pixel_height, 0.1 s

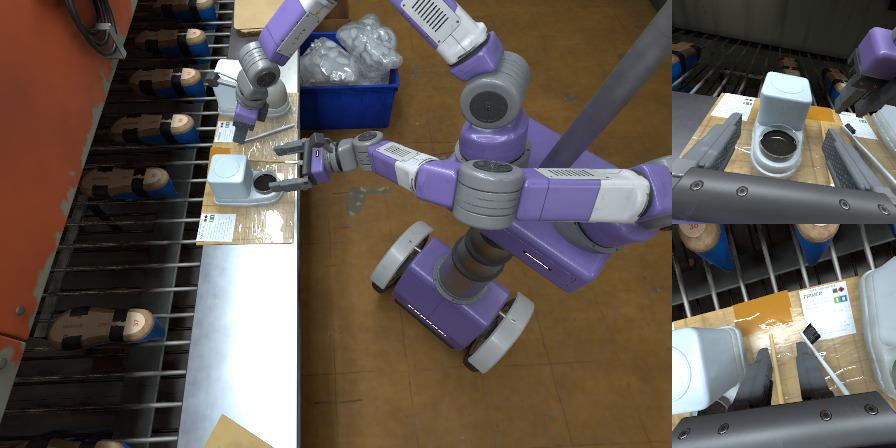R -237 753 665, -37 93 1, 4 0 100, 30. L -129 735 542, -95 32 3, 3 0 100, 94. Camera 838, 1 88 47, 100 -1 0

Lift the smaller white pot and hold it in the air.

R239132085500500500500 L277168102500500500500
